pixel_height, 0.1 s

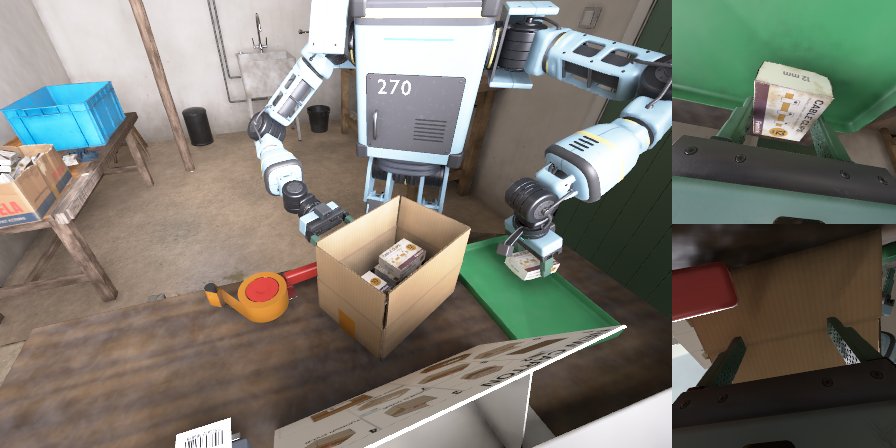R 17 493 590, 67 21 -72, 73 0 68, 100. L 462 528 554, 40 91 12, -30 1 95, 65. Base. Camera 586, -1 59 81, 100 2 0

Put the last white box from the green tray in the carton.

R346242091500500500500 L533247107500526505490 B500500500
